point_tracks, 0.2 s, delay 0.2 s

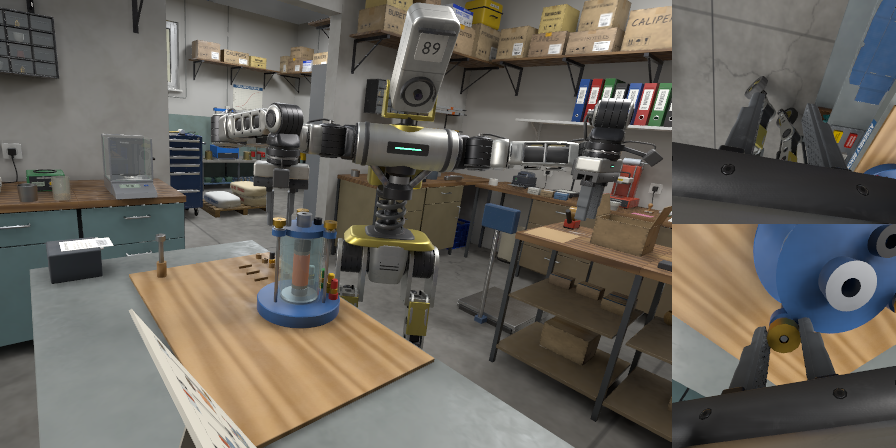R -121 -9 827, -9 96 26, 99 6 12, 28. L 544 -22 837, -9 96 27, -81 9 -59, 37. Base. Camera 1301, 9 -96 -26
0: (281.4, 162.7, 0.796)
1: (267.1, 218.1, 0.824)
2: (289.9, 219.4, 0.830)
10: (599.9, 157.2, 0.806)
11: (579.4, 213.7, 0.821)
12: (590.6, 211.8, 0.854)
base: (0.000, 0.000, 0.000)

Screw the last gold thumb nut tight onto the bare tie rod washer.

0: (281.2, 162.7, 0.795)
1: (270.4, 217.2, 0.833)
2: (286.7, 220.2, 0.821)
10: (599.9, 157.0, 0.805)
11: (579.4, 213.6, 0.820)
12: (590.6, 211.6, 0.854)
